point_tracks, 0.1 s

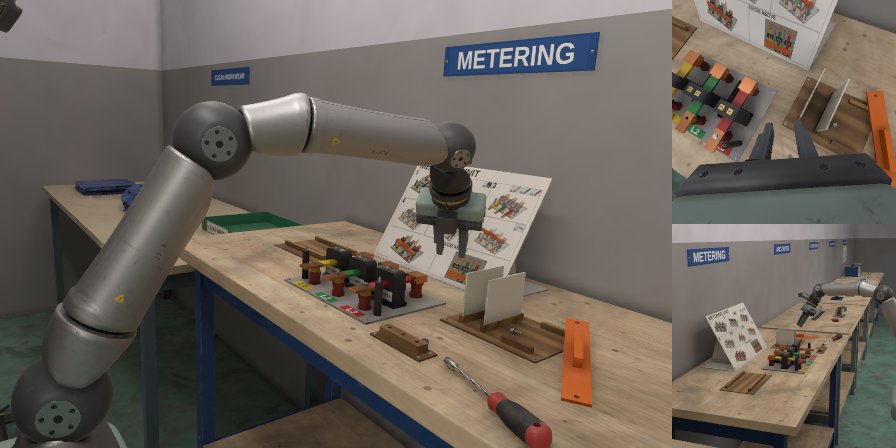R 211 44 959, 15 73 66, 93 13 -35, 29. Base. Camera 385, 4 -98 -21
0: (449.7, 197.0, 0.880)
1: (436.9, 245.3, 0.968)
2: (463.7, 249.1, 0.951)
base: (0.000, 0.000, 0.000)

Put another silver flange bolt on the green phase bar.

0: (471.5, 212.0, 0.848)
1: (471.2, 249.3, 0.948)
2: (497.8, 254.7, 0.921)
